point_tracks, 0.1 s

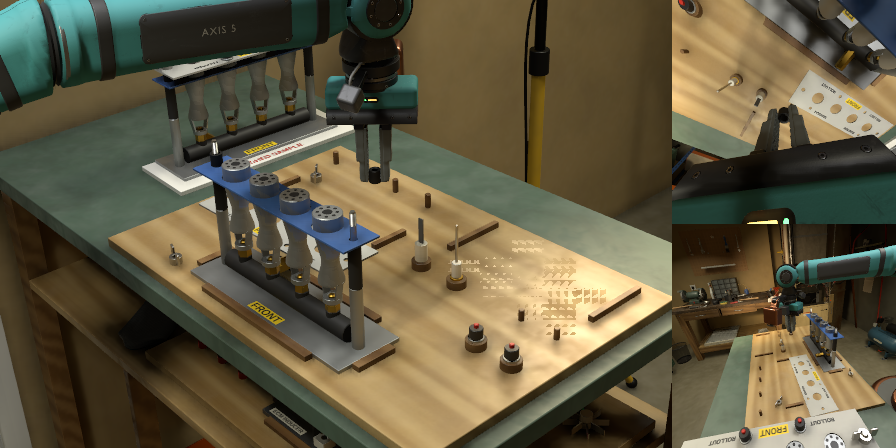R 49 -68 1350, 5 87 49, -99 0 10, 15. Camera 1608, -5 -87 -48
0: (370.6, 80.9, 1.291)
1: (387.6, 169.4, 1.348)
2: (360.2, 169.5, 1.352)

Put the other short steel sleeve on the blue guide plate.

0: (363.0, 73.6, 1.219)
1: (375.1, 167.7, 1.276)
2: (358.4, 167.8, 1.278)
